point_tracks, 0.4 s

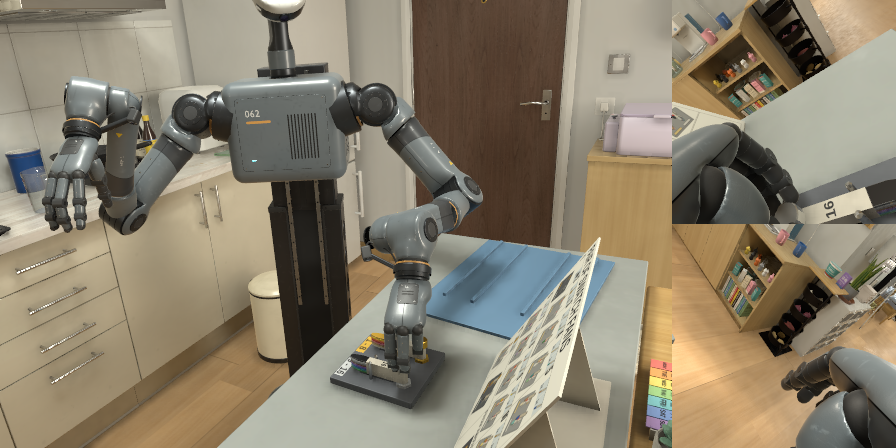R -448 -22 950, 8 94 35, -9 35 -93, 96, tips 17 -13 122, 29 106 123, 6 107 125, -18 107 121. L 111 231 890, 8 94 33, 25 -34 90, 15, tips 17 -31 123, 25 -62 124, 6 -62 124, -13 -41 57. Base. Camera 596, -7 -94 -34
0: (73.5, 146.1, 0.908)
1: (106.0, 200.9, 1.004)
2: (72.6, 221.8, 0.896)
3: (0.017, -0.013, 0.122)
4: (0.029, 0.106, 0.123)
5: (0.006, 0.107, 0.125)
6: (-0.018, 0.107, 0.121)
10: (396.8, 295.4, 0.850)
11: (401.3, 352.0, 0.906)
12: (398.5, 363.8, 0.874)
13: (0.017, -0.031, 0.123)
14: (0.025, -0.062, 0.124)
15: (0.006, -0.062, 0.124)
16: (-0.013, -0.041, 0.057)
base: (0.000, 0.000, 0.000)

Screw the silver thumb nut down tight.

0: (73.6, 146.1, 0.908)
1: (106.0, 200.8, 1.004)
2: (72.5, 221.8, 0.895)
10: (398.9, 295.2, 0.851)
11: (405.0, 354.8, 0.898)
12: (397.5, 360.0, 0.885)
13: (0.017, -0.048, 0.118)
14: (0.024, -0.054, 0.121)
15: (0.006, -0.052, 0.120)
16: (-0.013, -0.043, 0.056)
